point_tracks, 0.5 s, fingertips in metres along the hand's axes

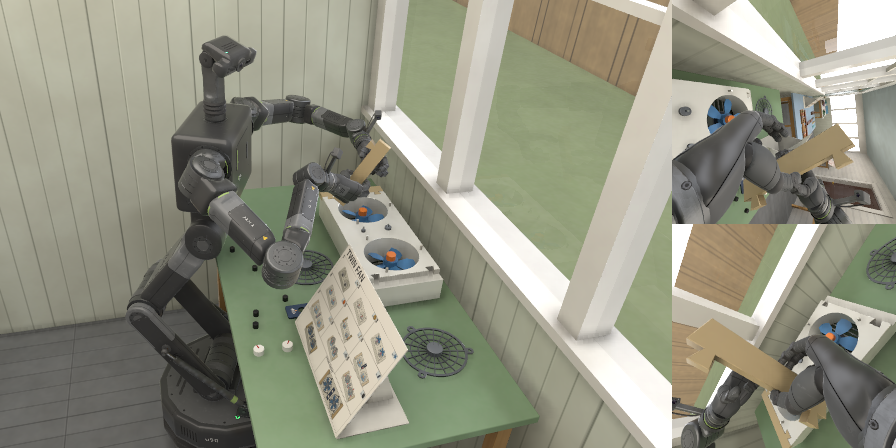R 68 -141 1827, 28 -35 90, 77 64 1, 36, tips 14 21 124, 23 72 125, 6 72 125, -10 43 56, -22 42 51. L 110 -193 1865, -28 35 -89, -77 -64 -1, 58, tips 15 -10 124, 24 -84 125, 6 -83 125, -10 -41 66, -21 -39 59. Base. Camera 2006, 6 -84 -54
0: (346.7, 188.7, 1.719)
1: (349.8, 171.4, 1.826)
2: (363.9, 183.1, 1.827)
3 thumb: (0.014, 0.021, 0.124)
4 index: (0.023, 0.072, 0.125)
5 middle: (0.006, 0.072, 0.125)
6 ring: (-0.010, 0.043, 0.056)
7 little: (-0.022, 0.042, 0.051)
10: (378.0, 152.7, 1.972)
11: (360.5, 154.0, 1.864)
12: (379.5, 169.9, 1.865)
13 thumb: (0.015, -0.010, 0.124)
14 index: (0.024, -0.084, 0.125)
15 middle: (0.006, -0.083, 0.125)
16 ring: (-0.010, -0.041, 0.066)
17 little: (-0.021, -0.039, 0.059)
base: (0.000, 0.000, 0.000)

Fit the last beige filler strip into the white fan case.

0: (346.7, 188.7, 1.719)
1: (351.7, 173.0, 1.826)
2: (362.1, 181.6, 1.826)
3 thumb: (0.018, 0.051, 0.115)
4 index: (0.022, 0.057, 0.121)
5 middle: (0.005, 0.057, 0.119)
6 ring: (-0.011, 0.042, 0.056)
10: (375.3, 155.4, 1.938)
11: (357.1, 156.9, 1.830)
12: (376.7, 172.9, 1.830)
13 thumb: (0.015, -0.011, 0.124)
16 ring: (-0.010, -0.041, 0.065)
17 little: (-0.022, -0.039, 0.059)
